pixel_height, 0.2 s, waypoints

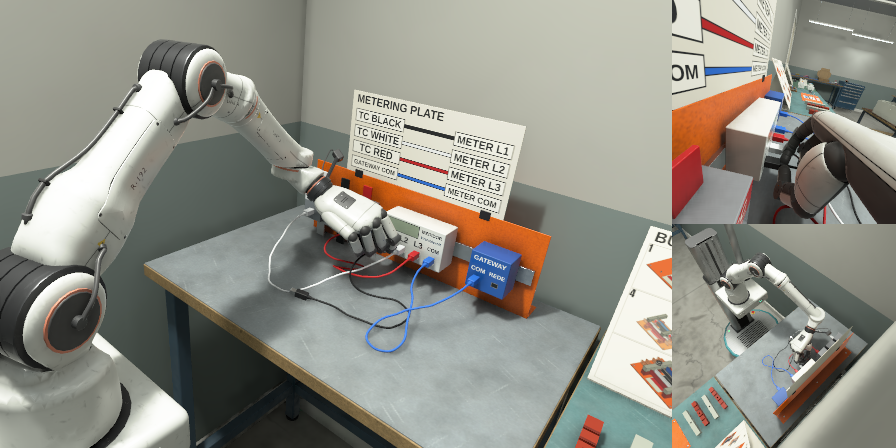R 146 525 996, 46 88 13, 64 -23 -73, 0, tips 23 56 154, 28 77 158, 9 63 89, -14 60 80, -31 60 72. Base. Camera 596, 3 42 91, 100 -8 0

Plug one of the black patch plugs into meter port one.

R380252071500500500500t503511495i501487493m500501500r499502499l501499501 B500500500
